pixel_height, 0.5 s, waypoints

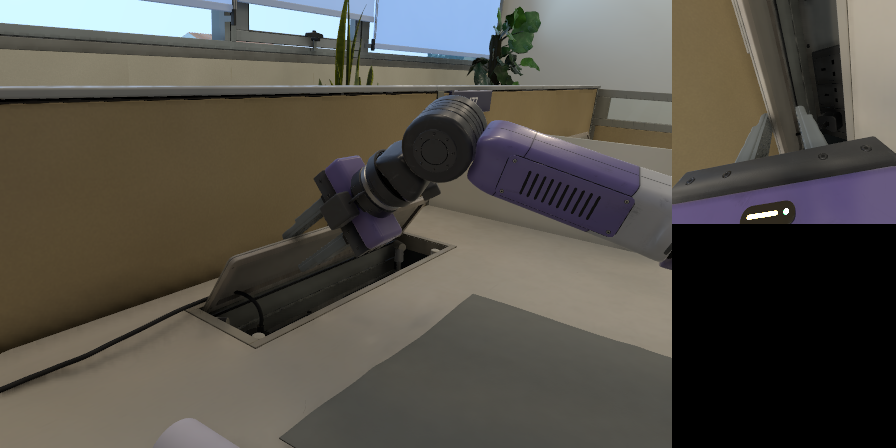R -35 242 663, -58 66 48, 51 75 -42, 36. Camera 316, 1 30 96, 100 -5 0

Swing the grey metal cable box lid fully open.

R290232091499500499499
